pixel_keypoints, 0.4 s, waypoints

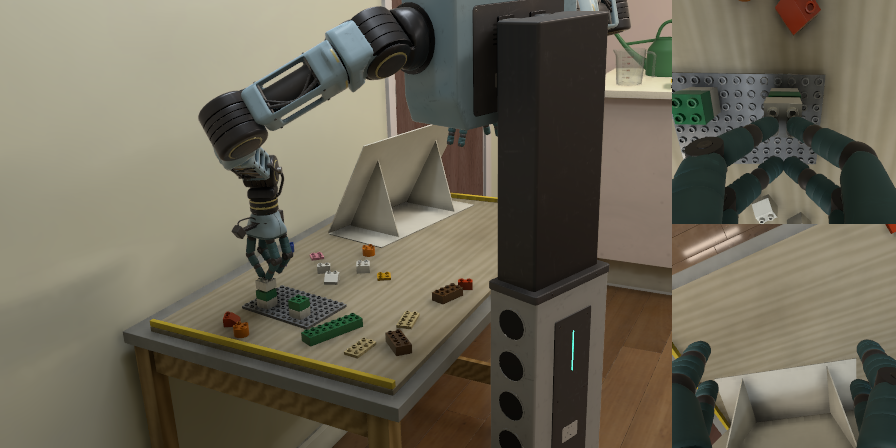R 342 -219 1860, 7 94 32, -79 25 -55, 112, tips 19 -66 131, 19 66 131, -19 66 131, -19 -66 131. L -141 99 1629, 7 94 33, -77 -16 62, 5, tips 19 10 131, 19 -12 131, -19 -7 130, -19 7 130. Base. Camera 1465, -7 -94 -32

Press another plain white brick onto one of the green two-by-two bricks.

R636294500655360500618374500 L429489500431567499437569501t500497499i500505498m500502499r500499500 B500500500
